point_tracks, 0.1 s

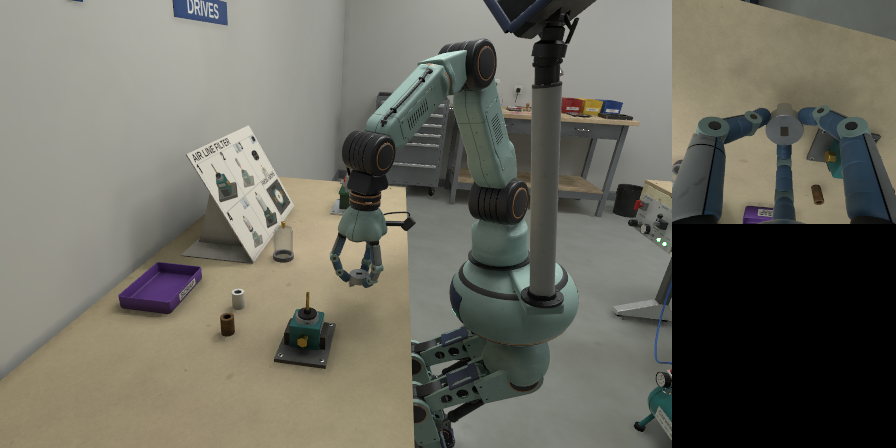R 47 104 848, -5 92 38, -45 32 -83, 34, tips 0 -25 147, 22 13 146, -21 13 147. Base. Camera 497, 4 -92 -38
0: (362.4, 219.2, 0.802)
1: (363.4, 268.5, 0.871)
2: (352.5, 279.7, 0.825)
3: (0.000, -0.025, 0.147)
4: (0.022, 0.013, 0.146)
5: (-0.021, 0.013, 0.147)
base: (0.000, 0.000, 0.000)

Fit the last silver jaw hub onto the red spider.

0: (362.1, 196.5, 0.824)
1: (362.2, 247.4, 0.886)
2: (354.2, 254.6, 0.853)
3: (0.000, -0.014, 0.143)
4: (0.008, 0.005, 0.141)
5: (-0.007, 0.004, 0.140)
